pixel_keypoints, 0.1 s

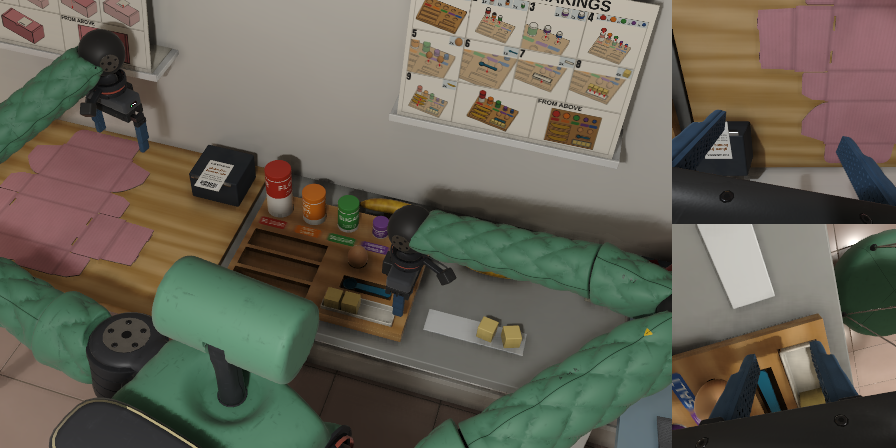R 134 150 1612, -1 68 74, -38 68 -63, 51. L -451 -187 1699, -1 68 73, -85 -39 35, 110. Camera 1359, 1 -68 -73

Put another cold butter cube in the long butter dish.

R597559498598597497586636498 L276298500
